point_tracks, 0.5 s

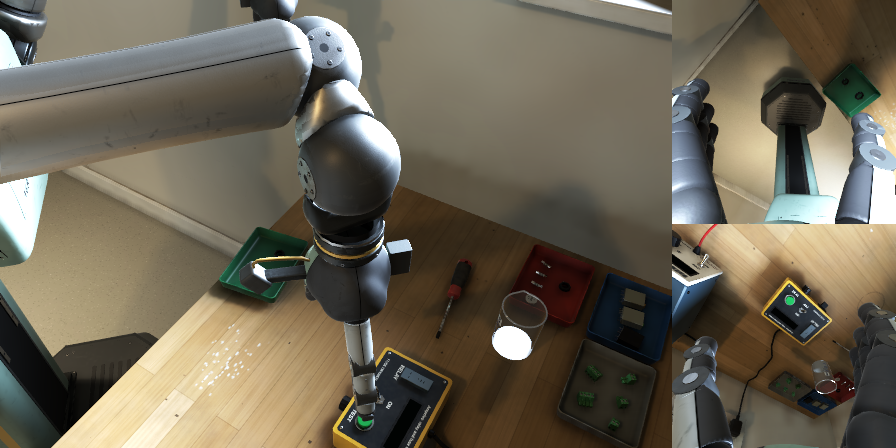R 12 121 585, 1 71 71, -22 -69 69, 126, tips 0 -75 145, 23 74 147, 0 74 147, -23 74 147. L -99 -284 968, 1 71 71, 22 69 -69, 126, tips 0 76 145, 23 -74 147, 0 -74 147, -23 -74 147. Camera 776, -1 -71 -70
0: (347.0, 262.7, 0.501)
1: (364.2, 401.5, 0.535)
2: (330.9, 284.9, 0.636)
3: (0.000, -0.075, 0.145)
4: (0.023, 0.074, 0.147)
5: (0.000, 0.074, 0.147)
6: (-0.023, 0.074, 0.147)
10: (271.9, -10.6, 0.883)
11: (284.6, 80.6, 0.917)
12: (271.7, 39.6, 1.018)
13: (0.000, 0.076, 0.145)
14: (0.023, -0.074, 0.147)
15: (0.000, -0.074, 0.147)
16: (-0.023, -0.074, 0.147)

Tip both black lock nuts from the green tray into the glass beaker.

0: (325.7, 241.5, 0.537)
1: (349.1, 371.3, 0.572)
2: (311.4, 267.6, 0.672)
10: (272.3, -9.8, 0.884)
11: (285.0, 81.2, 0.918)
12: (272.2, 40.2, 1.019)
